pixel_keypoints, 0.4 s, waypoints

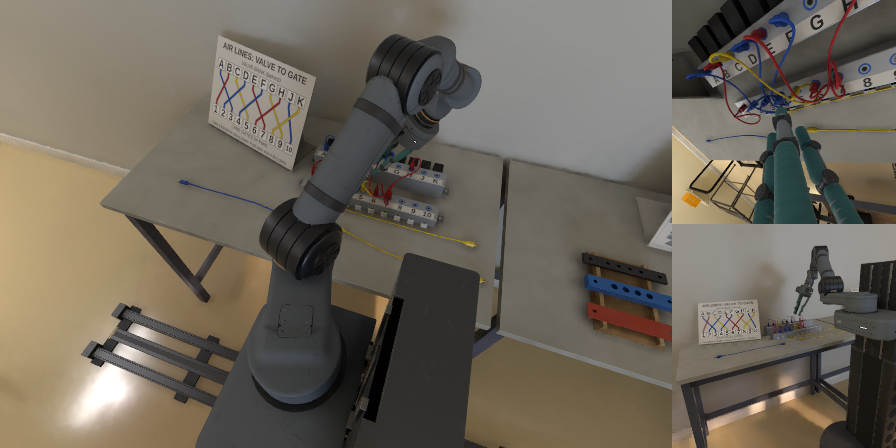R 103 -164 892, -46 39 80, 88 29 37, 30. Base. Camera 796, 0 -57 -82

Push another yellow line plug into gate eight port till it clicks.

R570470495525469473535486484 B500500500
